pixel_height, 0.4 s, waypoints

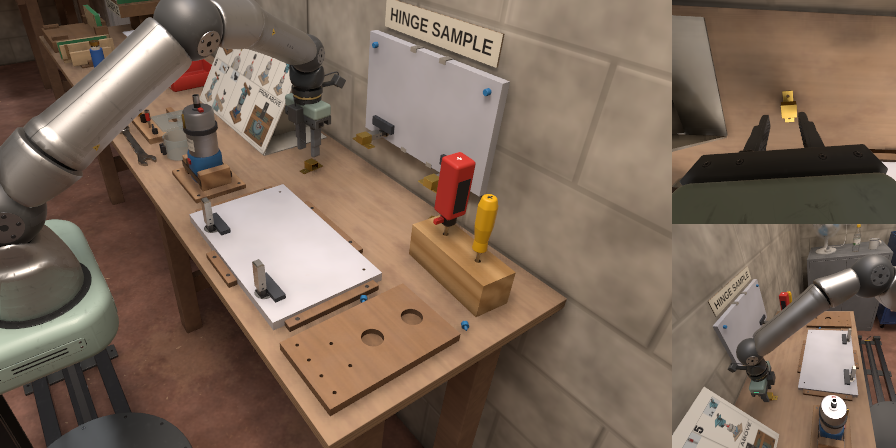R -58 568 1100, 0 100 1, 66 0 -75, 40. Camera 624, 1 58 81, 100 -1 0

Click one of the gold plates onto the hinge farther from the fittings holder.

R311147055
